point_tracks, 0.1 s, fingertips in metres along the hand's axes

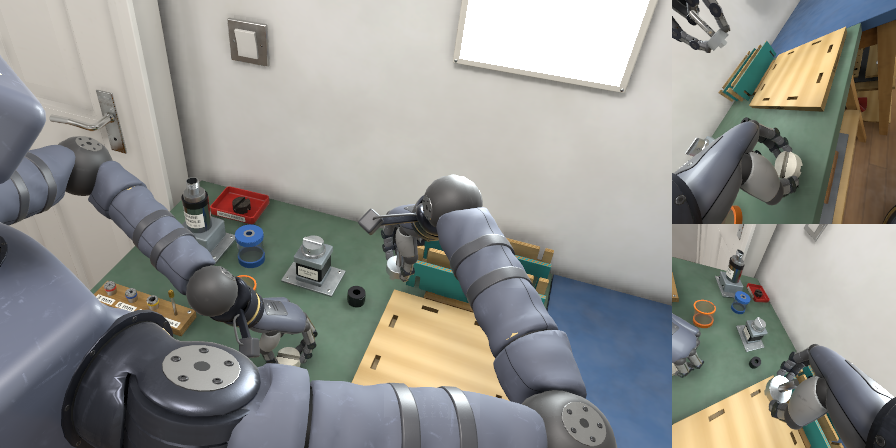R 102 62 945, -2 77 64, -25 -62 74, 33, tips 16 22 124, 24 71 125, 6 70 125, -10 43 56, -22 42 50. L -81 227 1008, -1 77 64, -90 27 -34, 32, tips 15 -23 124, 25 -69 125, 5 -70 125, -10 -40 61, -21 -39 55. Base. Camera 849, 2 -77 -64
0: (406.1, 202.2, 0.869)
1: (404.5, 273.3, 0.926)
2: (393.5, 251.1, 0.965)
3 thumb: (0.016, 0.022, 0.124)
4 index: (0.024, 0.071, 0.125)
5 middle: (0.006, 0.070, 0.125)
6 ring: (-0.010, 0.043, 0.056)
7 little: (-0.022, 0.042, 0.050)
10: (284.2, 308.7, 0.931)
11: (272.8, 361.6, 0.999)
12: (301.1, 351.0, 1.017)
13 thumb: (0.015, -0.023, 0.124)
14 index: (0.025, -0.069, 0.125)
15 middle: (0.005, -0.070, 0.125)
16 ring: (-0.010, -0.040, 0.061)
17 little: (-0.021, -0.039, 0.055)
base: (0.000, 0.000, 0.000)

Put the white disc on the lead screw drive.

0: (406.1, 201.9, 0.869)
1: (402.9, 269.8, 0.931)
2: (395.0, 253.8, 0.959)
3 thumb: (0.018, 0.046, 0.117)
4 index: (0.022, 0.059, 0.122)
5 middle: (0.006, 0.058, 0.121)
6 ring: (-0.011, 0.043, 0.056)
10: (284.9, 288.9, 0.919)
11: (277.8, 343.1, 0.988)
12: (297.5, 334.1, 1.003)
13 thumb: (0.017, -0.047, 0.117)
14 index: (0.022, -0.056, 0.122)
15 middle: (0.006, -0.058, 0.121)
16 ring: (-0.010, -0.040, 0.058)
17 little: (-0.021, -0.039, 0.053)
